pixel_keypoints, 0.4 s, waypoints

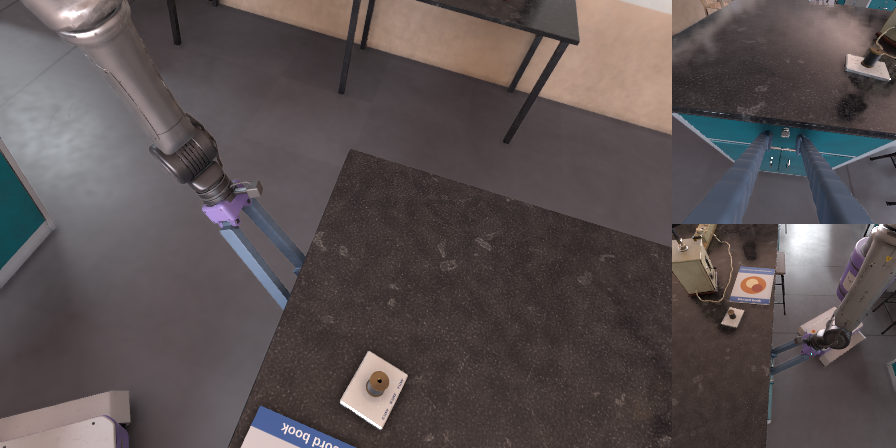R -86 146 1017, 43 66 61, -28 74 -61, 61. Camera 1703, 13 -59 -80

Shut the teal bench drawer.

R431540495465564497452612493
